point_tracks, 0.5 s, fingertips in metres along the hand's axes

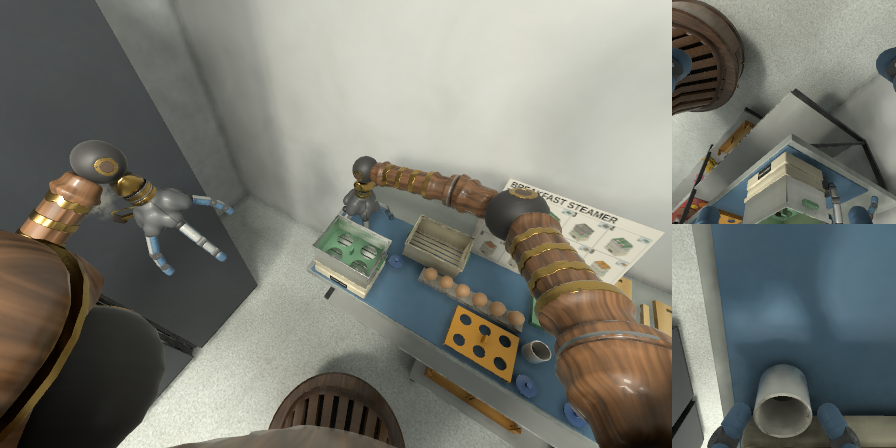R 90 3 1018, -1 61 79, 21 78 -59, 181, tips 0 -141 160, 135 0 163, 0 60 179, -59 0 179. L -378 40 715, 27 56 78, -76 -37 53, 195, tips 0 110 179, 110 0 179, 0 -110 179, -110 0 179. Base. Camera 1687, 0 -61 -79
0: (360.2, 203.6, 0.923)
1: (351.4, 205.3, 1.078)
2: (364.8, 244.8, 0.958)
3 thumb: (0.000, -0.141, 0.160)
4 index: (0.135, 0.000, 0.163)
5 middle: (0.000, 0.060, 0.179)
6 ring: (-0.059, 0.000, 0.179)
10: (165.4, 211.8, 0.622)
11: (182.2, 223.0, 0.773)
12: (219.2, 254.5, 0.658)
13 thumb: (0.000, 0.110, 0.179)
14 index: (0.110, 0.000, 0.179)
15 middle: (0.000, -0.110, 0.179)
16 ring: (-0.110, 0.000, 0.179)
base: (0.000, 0.000, 0.000)

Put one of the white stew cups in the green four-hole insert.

0: (360.2, 203.7, 0.923)
1: (351.6, 205.8, 1.076)
2: (364.6, 244.3, 0.960)
3 thumb: (0.000, -0.143, 0.157)
4 index: (0.138, 0.000, 0.161)
5 middle: (0.000, 0.051, 0.180)
6 ring: (-0.051, 0.000, 0.180)
